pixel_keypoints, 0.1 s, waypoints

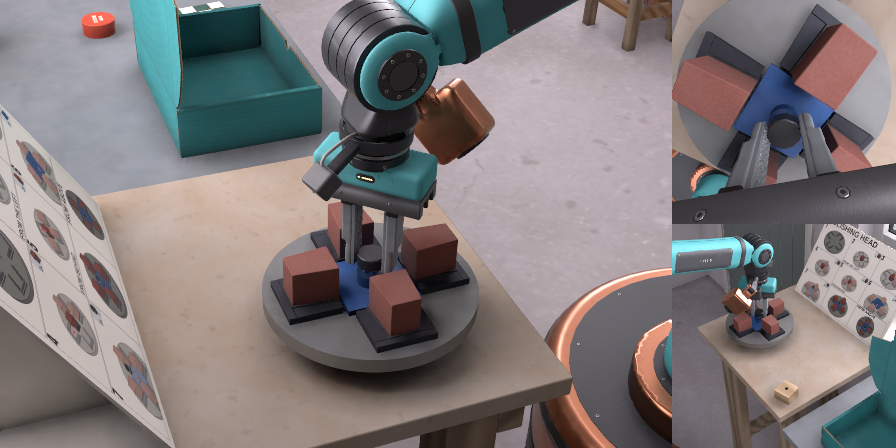R 36 31 1052, -1 81 58, -91 -25 32, 28. Camera 725, 1 -81 -58

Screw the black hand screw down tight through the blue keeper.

R538392500541550501528535499
